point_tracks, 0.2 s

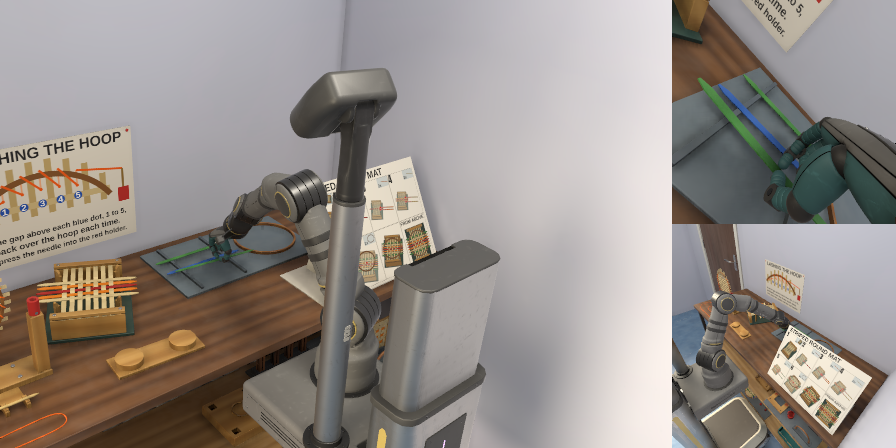R -301 92 1821, -8 88 46, -66 -40 64, 0, tips 15 29 91, 15 46 92, 5 35 54. Base. Camera 990, 8 -88 -46
0: (218.8, 217.6, 1.766)
1: (220.7, 260.4, 1.815)
2: (216.3, 257.1, 1.828)
3: (0.015, 0.029, 0.091)
4: (0.015, 0.046, 0.092)
5: (0.005, 0.035, 0.054)
base: (0.000, 0.000, 0.000)

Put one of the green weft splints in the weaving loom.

0: (211.8, 217.3, 1.744)
1: (213.3, 260.8, 1.792)
2: (209.4, 257.2, 1.806)
3: (0.015, 0.032, 0.089)
4: (0.016, 0.041, 0.089)
